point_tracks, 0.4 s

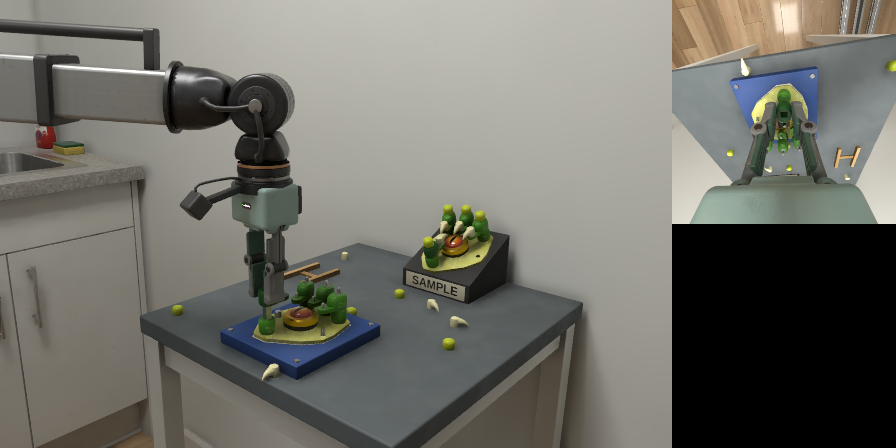R -88 80 768, -1 97 26, -67 -20 71, 20. Base. Camera 366, 1 -96 -27
0: (263.4, 193.1, 0.736)
1: (274.7, 290.5, 0.754)
2: (256.2, 281.9, 0.782)
base: (0.000, 0.000, 0.000)

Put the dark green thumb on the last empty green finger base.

0: (263.5, 202.2, 0.739)
1: (272.5, 297.9, 0.760)
2: (258.5, 291.2, 0.781)
